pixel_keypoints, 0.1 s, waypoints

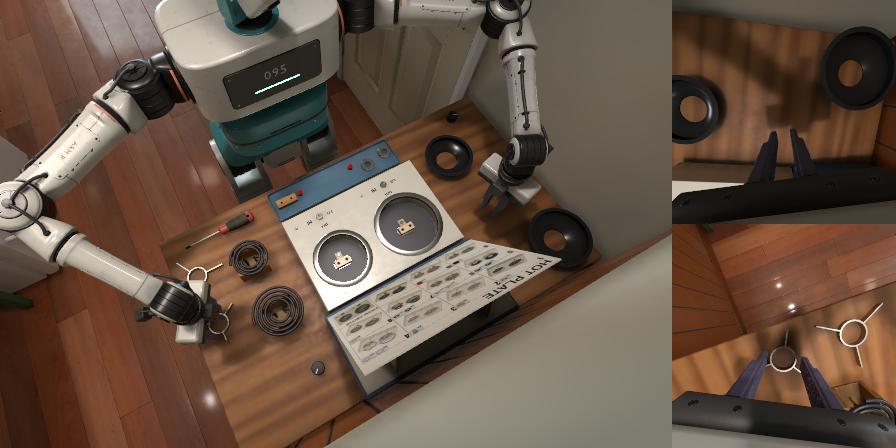R -302 242 974, 2 37 93, -1 -93 37, 60. L 406 -44 1033, 7 40 91, 67 66 -34, 23. Base. Camera 1809, -1 -38 -93

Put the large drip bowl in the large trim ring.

R362632500376669500380620500 L695451508686490507671478506 B500500500
